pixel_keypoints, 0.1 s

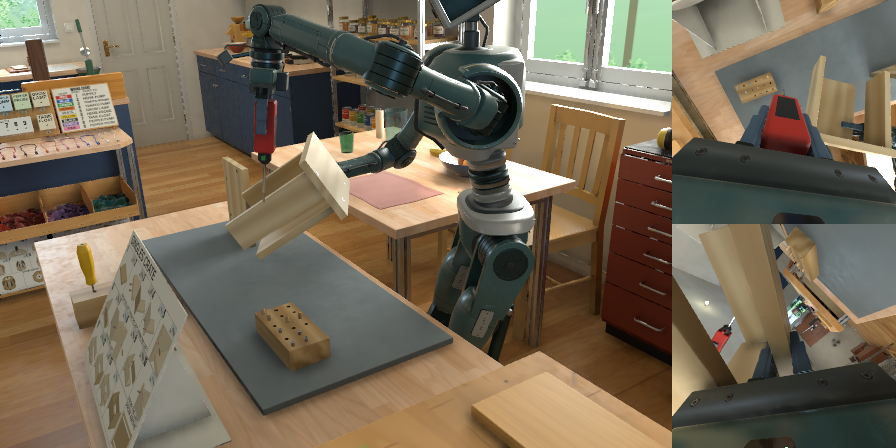R -47 -57 1602, -4 40 -92, 57 76 30, 18. L -151 -203 1287, -9 94 34, 6 -33 94, 42. Base. Camera 737, -5 -93 -37

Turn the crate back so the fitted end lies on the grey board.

R482445501477461502480472498 L431264500430349496425355504 B500500500
